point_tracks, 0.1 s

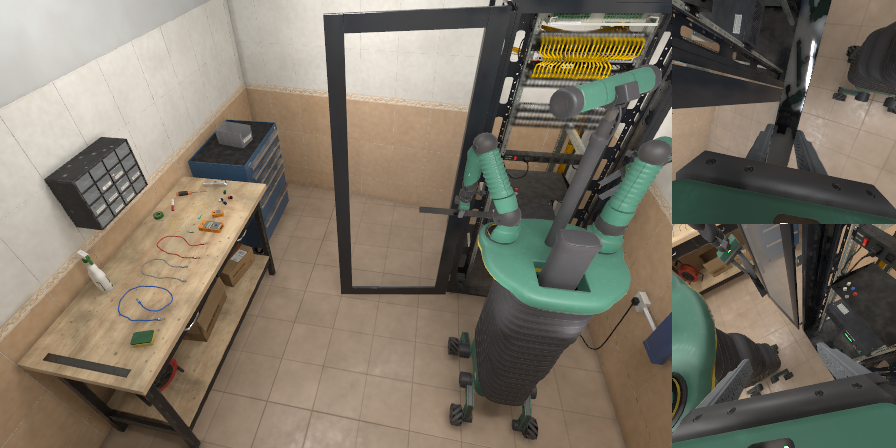R 1230 -159 1741, -45 48 75, 47 -58 66, 110. L 671 -65 2040, 11 48 87, -16 88 -46, 36. Base. Camera 2442, -5 -74 -67
0: (629.2, 173.2, 1.651)
1: (602.1, 195.9, 1.698)
2: (602.2, 181.2, 1.784)
10: (463.5, 199.2, 1.935)
11: (459.3, 215.4, 2.028)
12: (459.5, 206.6, 2.053)
base: (0.000, 0.000, 0.000)

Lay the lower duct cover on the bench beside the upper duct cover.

0: (629.0, 173.2, 1.651)
1: (601.9, 195.9, 1.698)
2: (602.1, 181.1, 1.784)
10: (463.3, 199.2, 1.935)
11: (459.2, 212.6, 2.035)
12: (459.3, 209.4, 2.044)
base: (-0.030, 0.047, 0.000)
